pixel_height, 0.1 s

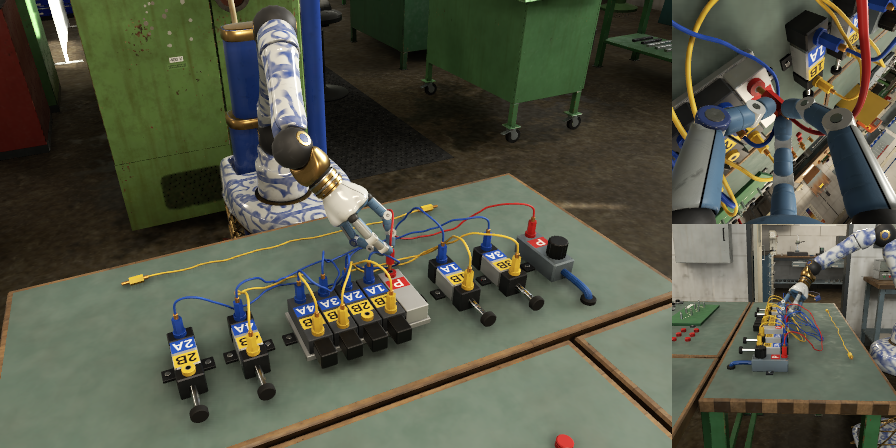R 74 592 867, 66 72 -22, 62 -69 -38, 8, tips 0 -18 146, 9 1 145, -9 4 147. Base. Camera 701, -2 53 85, 100 3 0

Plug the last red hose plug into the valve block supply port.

R386247104500500500492t500500500i490501496m511497494 B500500500
